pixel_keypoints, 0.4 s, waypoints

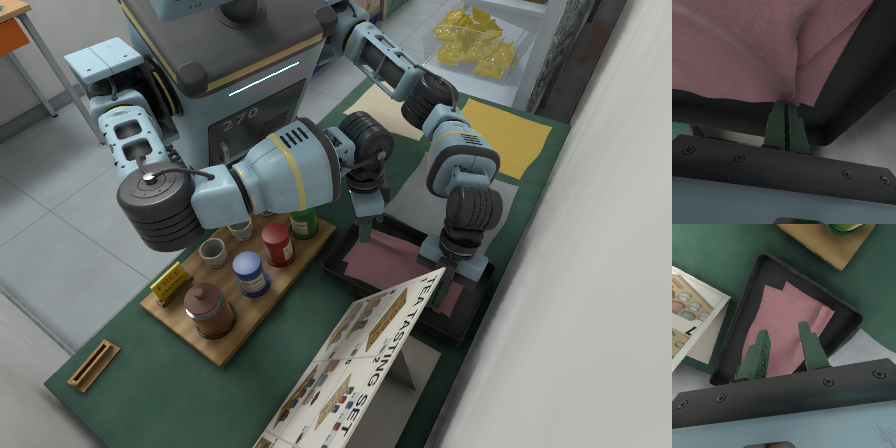R 52 9 772, 3 67 74, -16 -73 66, 35. L 192 145 764, -17 82 54, 83 41 -38, 2. Base. Camera 729, -4 -62 -78

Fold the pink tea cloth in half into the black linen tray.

R525456510530533516519507507 L618537500602613502593607499
